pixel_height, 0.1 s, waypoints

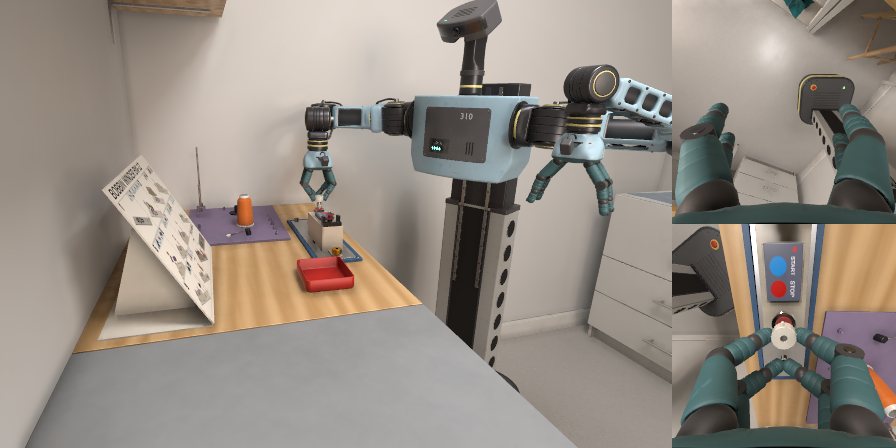R -50 277 1207, 0 100 0, -95 0 -31, 18, tips 19 -17 131, 19 17 131, -19 5 126, -19 -7 126. L 469 187 805, 0 100 0, -71 0 70, 112, tips 19 66 131, 19 -66 131, -19 -66 131, -19 66 131. Base. Camera 406, 1 29 96, 100 -2 0

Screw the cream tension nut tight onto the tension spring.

R321194130500578500486t500512496i500482493m500494498r500506498 L568200219500500500500 B500500500
